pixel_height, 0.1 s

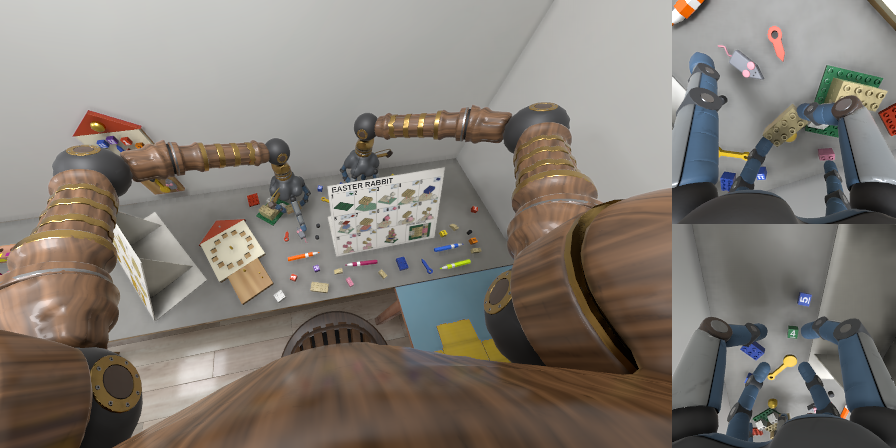R 97 752 617, 0 100 0, -49 0 -87, 72, tips 0 -46 179, 46 0 179, 0 46 179, -45 0 179. L -182 790 531, 2 100 -6, -90 -1 -44, 57, tips 0 38 178, 124 0 174, 0 -38 177, -117 0 177. Base. Camera 856, 0 87 49, 100 0 0

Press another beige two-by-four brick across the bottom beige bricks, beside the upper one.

R358183104500500500499t500500500i500500500m500500499r500500500 L290205068501482501485t500473487i505500497m500538479r500500500 B500500500
